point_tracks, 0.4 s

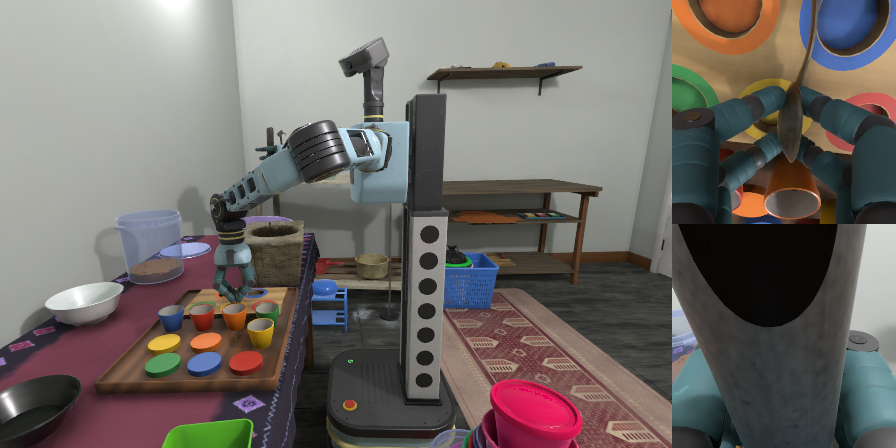R -335 -290 1429, -96 13 -24, -26 -21 94, 0, tips 19 12 115, 19 -17 84, -19 -20 80, -19 10 103. L -246 175 846, 3 99 17, 99 -5 14, 0, tips 18 9 128, 19 -6 127, -19 -7 127, -19 8 128. Base. Camera 1106, -2 -97 -22
0: (283.3, 151.2, 1.457)
1: (254.6, 153.4, 1.419)
2: (254.4, 153.3, 1.438)
3: (0.019, 0.012, 0.115)
4: (0.019, -0.017, 0.084)
5: (-0.019, -0.020, 0.080)
6: (-0.019, 0.010, 0.103)
10: (231.5, 246.7, 0.825)
11: (239.5, 293.8, 0.847)
12: (231.1, 294.4, 0.844)
13: (0.018, 0.009, 0.128)
14: (0.019, -0.006, 0.127)
15: (-0.019, -0.007, 0.127)
16: (-0.019, 0.008, 0.128)
base: (0.000, 0.000, 0.000)

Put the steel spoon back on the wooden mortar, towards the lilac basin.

0: (283.2, 150.0, 1.455)
1: (254.6, 152.9, 1.417)
2: (254.4, 152.8, 1.436)
3: (0.019, 0.025, 0.104)
4: (0.019, -0.021, 0.085)
5: (-0.019, -0.023, 0.084)
6: (-0.019, 0.018, 0.092)
10: (227.7, 234.0, 0.796)
11: (236.2, 283.1, 0.818)
12: (227.5, 283.7, 0.815)
13: (0.019, 0.006, 0.127)
14: (0.019, -0.002, 0.125)
15: (-0.019, -0.001, 0.124)
16: (-0.019, 0.002, 0.125)
